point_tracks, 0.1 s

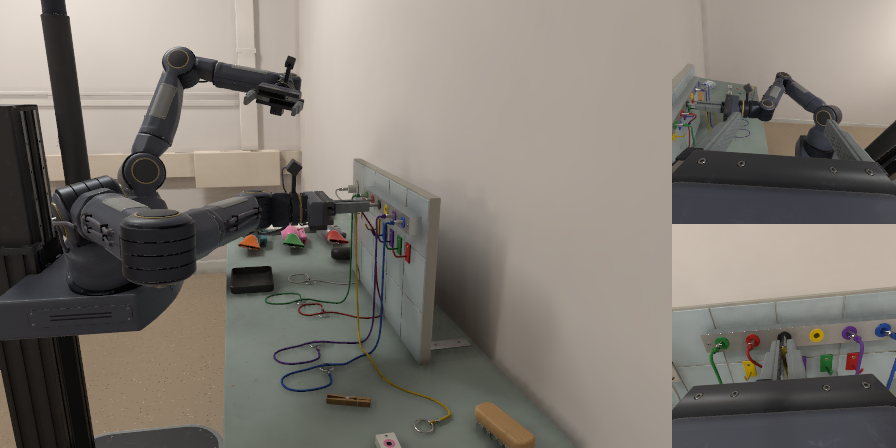R 56 -38 984, 98 -5 21, 22 26 -94, 8. L -163 -294 1170, -12 45 -88, -97 -23 1, 110. Camera 488, 1 -96 -27
0: (304.9, 207.1, 0.958)
1: (359.9, 203.2, 0.997)
2: (363.5, 206.2, 0.971)
10: (280.1, 94.2, 1.275)
11: (244.1, 98.5, 1.170)
12: (295.0, 110.4, 1.169)

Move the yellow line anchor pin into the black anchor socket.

0: (306.2, 207.1, 0.959)
1: (361.6, 203.5, 0.994)
2: (364.2, 205.7, 0.975)
10: (280.1, 94.2, 1.276)
11: (244.2, 98.6, 1.170)
12: (295.1, 110.4, 1.169)
